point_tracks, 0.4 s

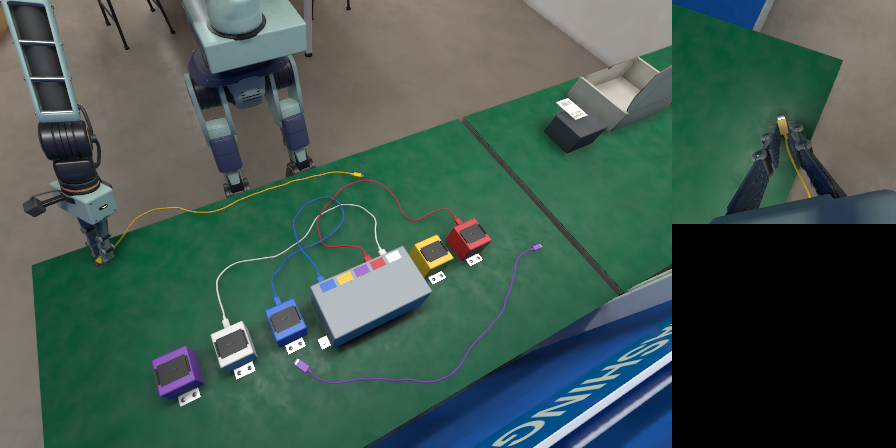R -531 61 794, -20 74 64, -89 -41 19, 14. Base. Camera 764, 5 -51 -86
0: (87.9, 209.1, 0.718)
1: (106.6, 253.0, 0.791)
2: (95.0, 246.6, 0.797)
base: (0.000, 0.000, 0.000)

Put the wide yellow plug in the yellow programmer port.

0: (85.6, 198.5, 0.687)
1: (103.7, 244.1, 0.761)
2: (96.3, 240.6, 0.765)
